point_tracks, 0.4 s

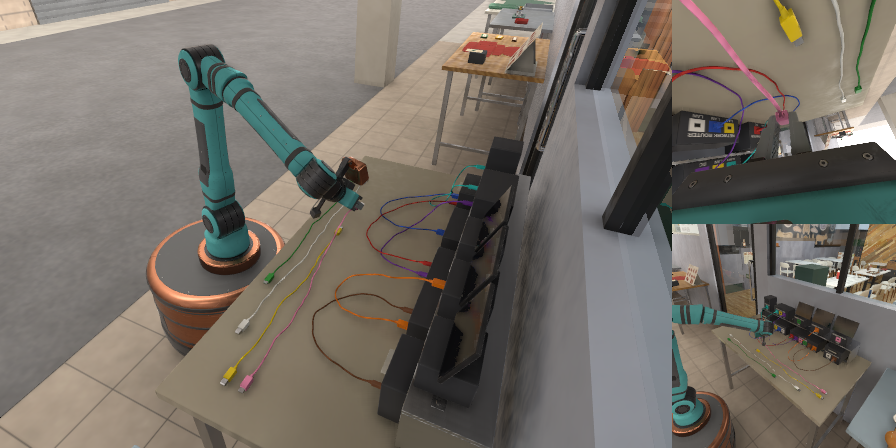R 63 -60 1216, 51 25 82, -70 -44 56, 15. Camera 783, 1 -80 -60
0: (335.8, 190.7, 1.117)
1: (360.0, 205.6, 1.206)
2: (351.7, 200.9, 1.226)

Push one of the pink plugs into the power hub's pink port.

0: (336.3, 187.4, 1.080)
1: (364.9, 207.4, 1.151)
2: (361.8, 203.8, 1.166)
